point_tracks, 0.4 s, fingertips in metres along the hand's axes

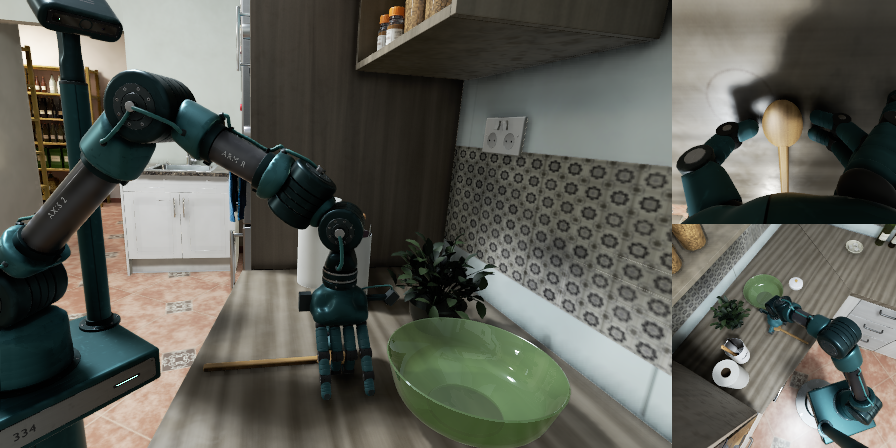R -1 243 681, -5 97 24, 19 25 -95, 54, tips 0 -37 132, 35 102 129, 12 35 134, -12 35 134, -35 103 129. Camera 406, 5 -97 -24
0: (337.6, 296.2, 0.651)
1: (330.7, 345.8, 0.716)
2: (338.5, 369.8, 0.646)
3 thumb: (0.000, -0.037, 0.132)
4 index: (0.035, 0.102, 0.129)
5 middle: (0.012, 0.035, 0.134)
6 ring: (-0.012, 0.035, 0.134)
7 little: (-0.035, 0.103, 0.129)

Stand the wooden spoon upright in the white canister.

0: (337.6, 297.1, 0.652)
1: (331.1, 348.1, 0.711)
2: (337.9, 368.9, 0.651)
3 thumb: (0.000, -0.032, 0.128)
4 index: (0.035, 0.102, 0.130)
5 middle: (0.012, 0.030, 0.130)
6 ring: (-0.012, 0.030, 0.130)
7 little: (-0.035, 0.103, 0.128)
